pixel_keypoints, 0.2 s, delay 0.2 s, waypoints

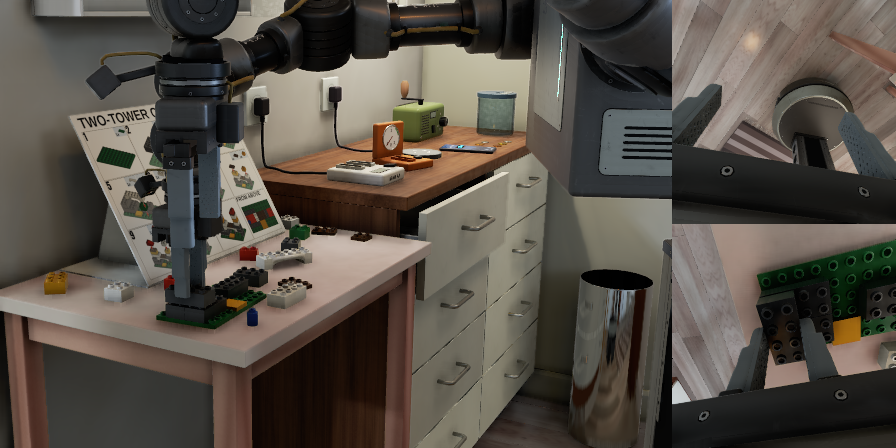R -206 86 1263, -1 97 23, 39 -21 90, 30. L -135 -5 868, -1 97 24, 7 -24 97, 110. Base. Camera 441, 1 -97 -24

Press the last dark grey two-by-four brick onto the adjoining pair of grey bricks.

R352475501351600512359595491 L358307500 B500500501
